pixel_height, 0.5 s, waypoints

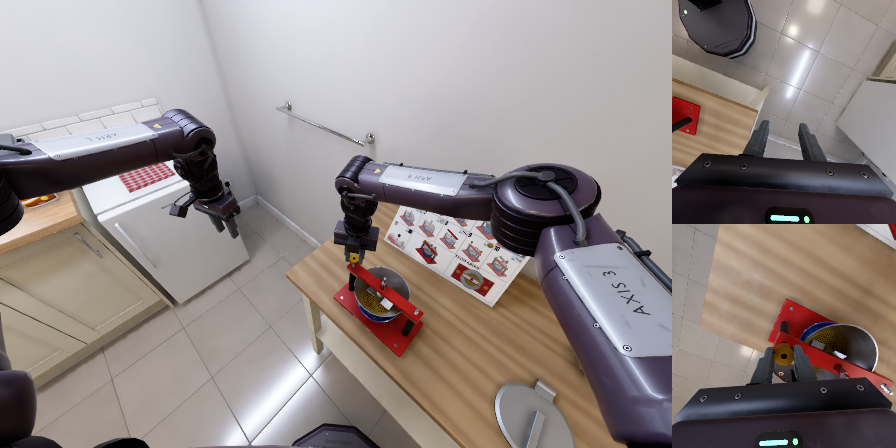R 54 557 416, 0 100 -1, 97 0 -25, 27. L -302 482 456, 0 100 0, -90 0 44, 42. Base. Head 4 45. Camera 735, 0 71 71, 100 0 0

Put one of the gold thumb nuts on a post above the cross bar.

R353260166501500499473 L226229253499500500500 B500500500
